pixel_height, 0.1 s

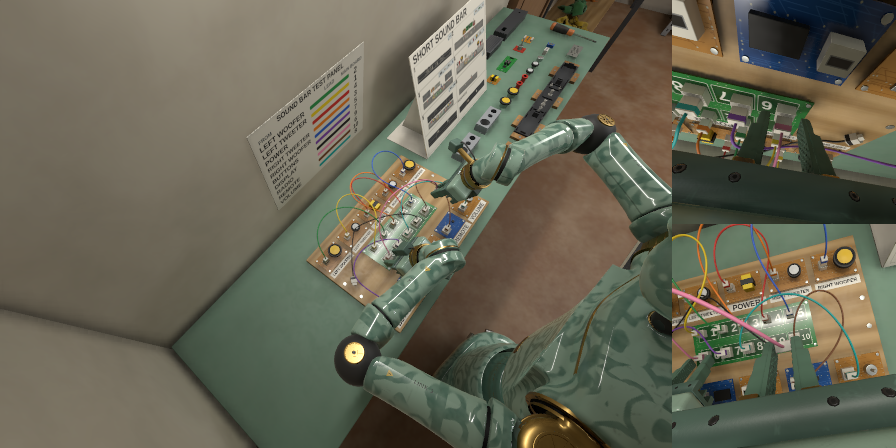R 236 698 483, -38 87 31, 63 0 78, 17. L 111 821 341, -44 82 36, -63 0 -78, 32. Base. Camera 869, -6 87 49, 100 6 0

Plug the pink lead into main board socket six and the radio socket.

R437190171500500500483 L393257056 B500500500
